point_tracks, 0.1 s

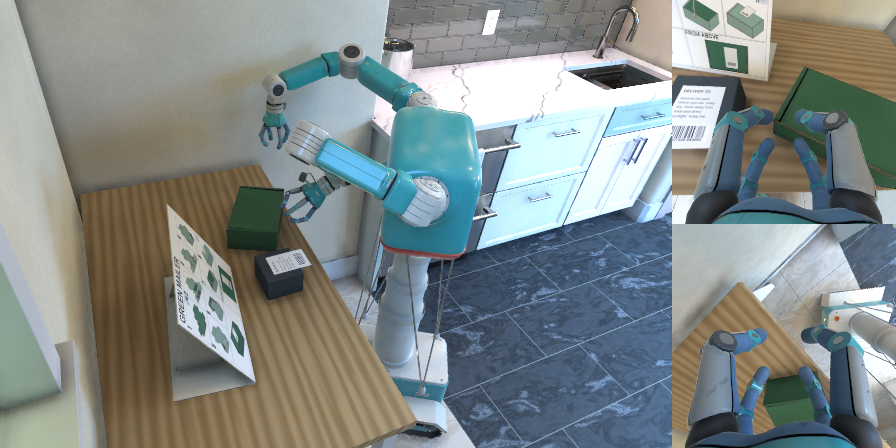R -226 -304 1844, -7 79 61, 50 56 -66, 54, tips 0 -34 123, 33 0 123, 0 34 123, -33 0 123. L -146 -35 1538, -81 58 9, -58 -81 -9, 36, tips 0 25 123, 24 0 123, 0 -24 123, -25 0 123. Base. Camera 1870, 7 -78 -62
0: (273.6, 110.7, 1.771)
1: (269.6, 136.3, 1.868)
2: (278.0, 145.3, 1.820)
3: (0.000, -0.034, 0.123)
4: (0.033, 0.000, 0.123)
5: (0.000, 0.034, 0.123)
6: (-0.033, 0.000, 0.123)
10: (318.9, 189.0, 1.528)
11: (282.1, 204.4, 1.536)
12: (292.8, 219.1, 1.541)
13: (0.000, 0.025, 0.123)
14: (0.024, 0.000, 0.123)
15: (0.000, -0.024, 0.123)
16: (-0.025, 0.000, 0.123)
base: (0.000, 0.000, 0.000)

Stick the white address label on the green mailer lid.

0: (273.7, 110.6, 1.771)
1: (269.6, 136.3, 1.868)
2: (278.0, 145.3, 1.820)
10: (325.7, 198.3, 1.519)
11: (286.4, 206.4, 1.529)
12: (293.9, 223.2, 1.525)
14: (0.025, 0.000, 0.123)
15: (0.000, -0.025, 0.123)
